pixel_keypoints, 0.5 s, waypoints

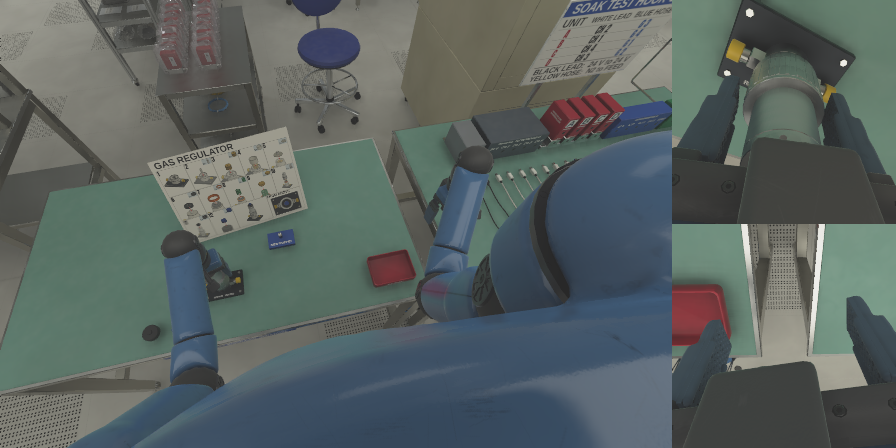R 321 -34 866, 0 49 87, 92 -34 19, 94. L -359 160 865, 0 49 87, 87 -42 24, 68. Base. Camera 916, 0 -49 -87

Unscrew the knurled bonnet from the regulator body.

R620446500 L363556499390590473369567525 B500500500
